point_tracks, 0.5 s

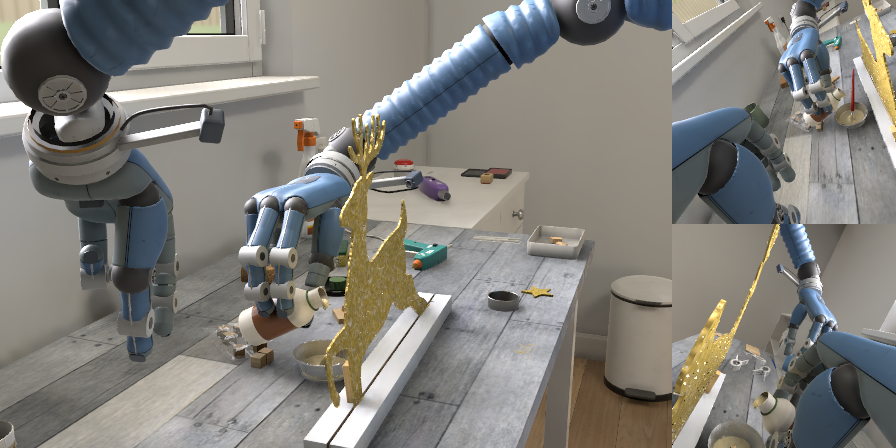R -62 108 1005, -13 96 -26, -52 -29 -81, 43, tips 26 39 198, 42 107 199, 11 108 199, -19 69 90. L -204 108 790, 1 97 24, 11 24 -97, 34, tips 26 -44 198, 42 -105 200, 11 -105 199, -18 -65 106. Camera 441, -1 -97 -24
0: (302.2, 218.0, 1.036)
1: (302.1, 307.4, 1.030)
2: (275.7, 297.9, 0.979)
3: (0.026, 0.039, 0.198)
4: (0.042, 0.107, 0.199)
5: (0.011, 0.108, 0.199)
6: (-0.019, 0.069, 0.090)
10: (134.3, 214.6, 0.761)
11: (139.3, 334.4, 0.764)
12: (146.5, 315.5, 0.816)
13: (0.026, -0.044, 0.198)
14: (0.042, -0.105, 0.200)
15: (0.011, -0.105, 0.199)
16: (-0.018, -0.065, 0.106)

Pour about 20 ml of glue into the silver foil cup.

0: (299.7, 216.6, 1.040)
1: (300.8, 304.5, 1.023)
2: (278.5, 296.9, 0.987)
3: (0.030, 0.083, 0.184)
4: (0.040, 0.085, 0.193)
5: (0.010, 0.090, 0.192)
10: (134.1, 214.8, 0.761)
11: (139.2, 334.6, 0.763)
12: (146.4, 315.6, 0.816)
16: (-0.018, -0.064, 0.106)
